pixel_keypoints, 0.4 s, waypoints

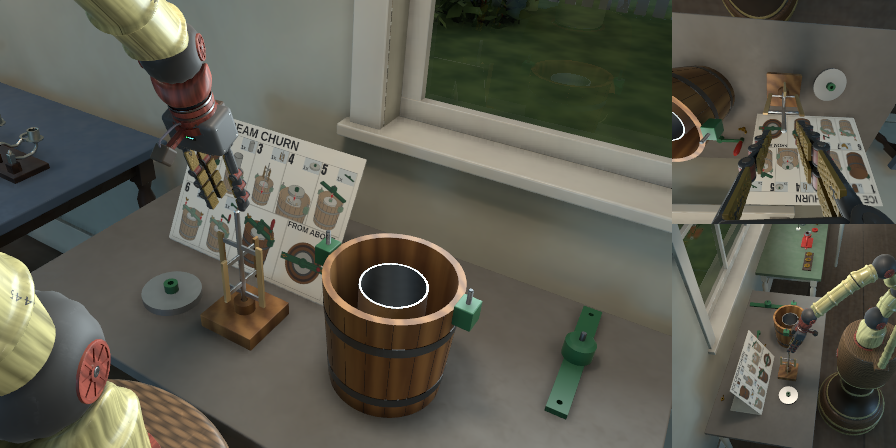R -177 -47 979, 12 63 77, -90 -26 36, 40. Base. Camera 809, 2 -83 -56

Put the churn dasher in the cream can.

R384424558415502555391490550 B500500500
